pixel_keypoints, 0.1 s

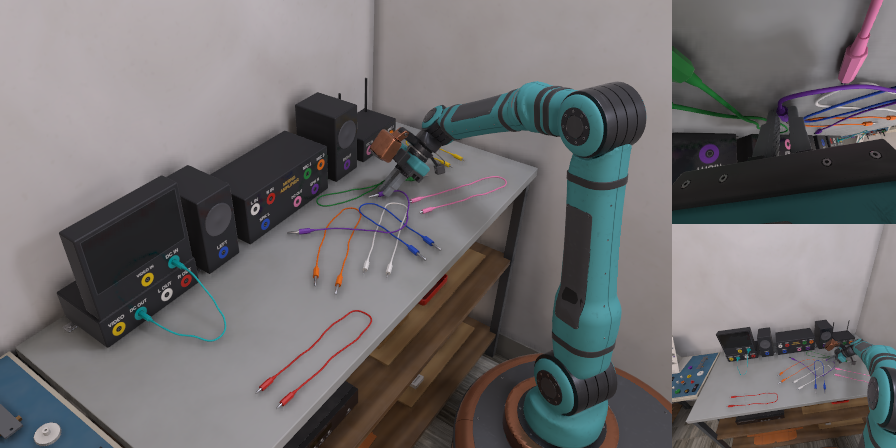R 135 -92 1675, -63 74 22, 38 55 -74, 13. Camera 955, -2 -80 -60

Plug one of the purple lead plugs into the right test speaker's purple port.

R578397500547445498550451503
